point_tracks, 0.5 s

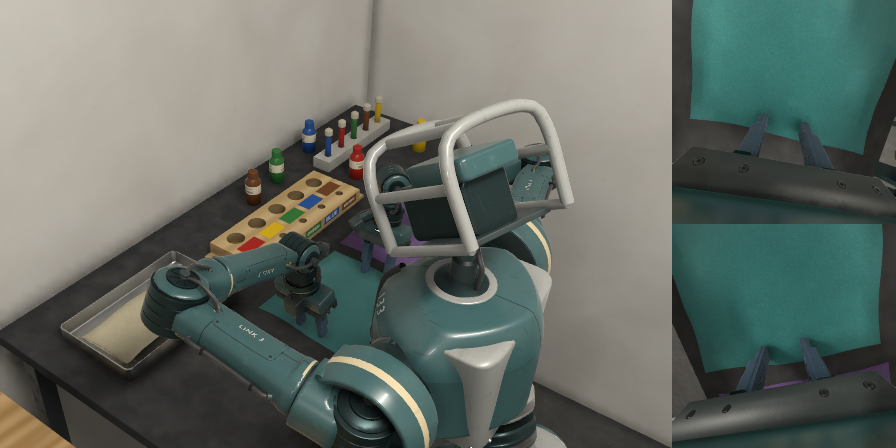R 85 102 1601, -14 89 43, -79 -36 49, 43. L -48 195 1461, 9 70 71, 79 38 -48, 43. Base. Camera 1031, 4 -81 -58
0: (384.7, 220.5, 1.549)
1: (387.3, 276.7, 1.585)
2: (362.9, 264.9, 1.616)
10: (302.8, 284.0, 1.376)
11: (323.2, 330.7, 1.446)
12: (298.0, 316.1, 1.476)
base: (0.000, 0.000, 0.000)

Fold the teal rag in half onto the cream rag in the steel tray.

0: (384.7, 222.3, 1.551)
1: (387.1, 278.3, 1.588)
2: (362.8, 266.4, 1.619)
10: (302.7, 285.9, 1.379)
11: (323.2, 332.4, 1.449)
12: (298.0, 317.9, 1.479)
